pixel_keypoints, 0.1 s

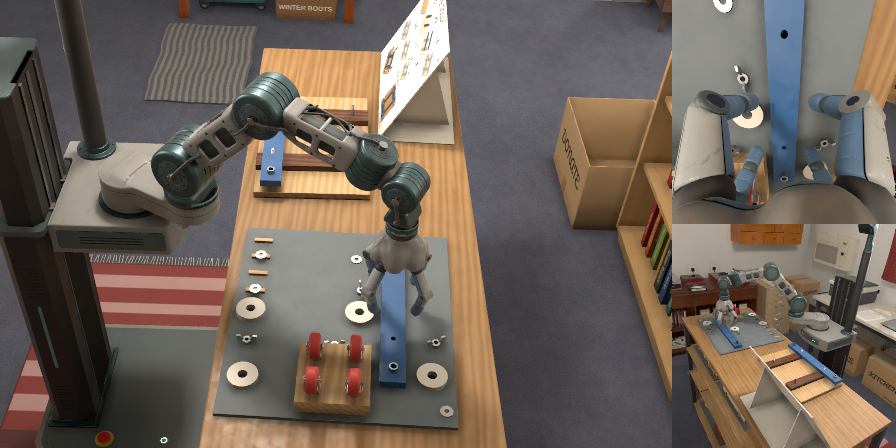R 115 132 1701, -3 75 66, 67 51 -54, 93, tips 0 -56 158, 55 0 157, 0 56 157, -56 0 157. Base. Camera 1308, 2 -75 -67

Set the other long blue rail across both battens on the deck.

R562528503537571504579621502t500501500i500500500m500500500r500500500 B500500500
